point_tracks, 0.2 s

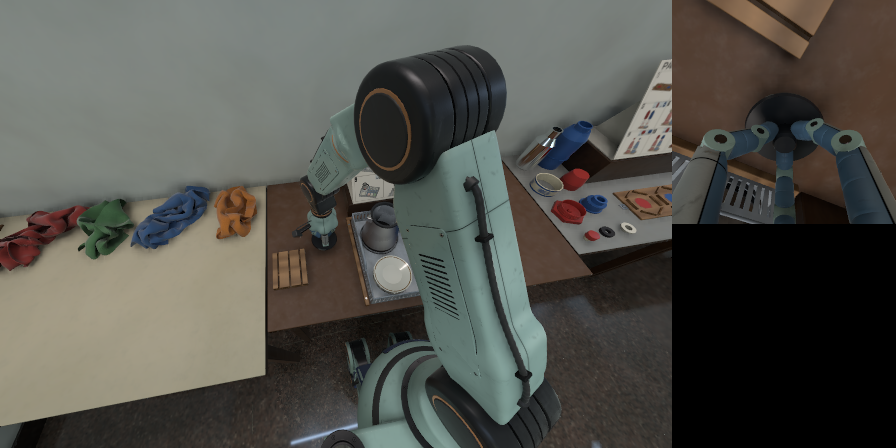R -40 41 751, 0 53 85, -16 -84 53, 17, tips 0 -15 146, 14 8 146, -15 9 146. Base. Head -9 58. Camera 698, 0 -53 -85
0: (321.2, 215.2, 0.650)
1: (323.7, 240.1, 0.741)
2: (322.2, 230.6, 0.761)
3: (0.000, -0.015, 0.146)
4: (0.014, 0.008, 0.146)
5: (-0.015, 0.009, 0.146)
base: (0.000, 0.000, 0.000)
head: (-0.158, 1.007)

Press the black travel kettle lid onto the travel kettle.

0: (321.3, 207.6, 0.618)
1: (324.0, 235.9, 0.708)
2: (322.1, 223.7, 0.732)
3: (0.000, 0.014, 0.126)
4: (-0.021, -0.013, 0.115)
5: (0.021, -0.012, 0.115)
